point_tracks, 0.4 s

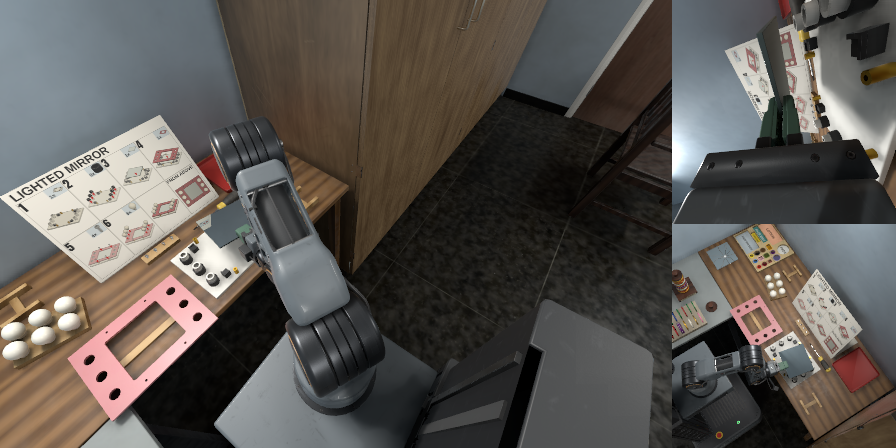R -256 22 839, -68 -46 56, 5 74 68, 4. Base. Head -55 53. Camera 1565, 0 -61 -80
0: (267.1, 253.3, 0.771)
1: (242.0, 227.8, 0.831)
2: (244.2, 233.9, 0.847)
base: (0.000, 0.000, 0.000)
head: (-0.958, 0.921)

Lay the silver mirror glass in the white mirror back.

0: (270.5, 264.2, 0.803)
1: (239.0, 243.6, 0.849)
2: (241.1, 248.1, 0.863)
head: (-0.957, 0.921)
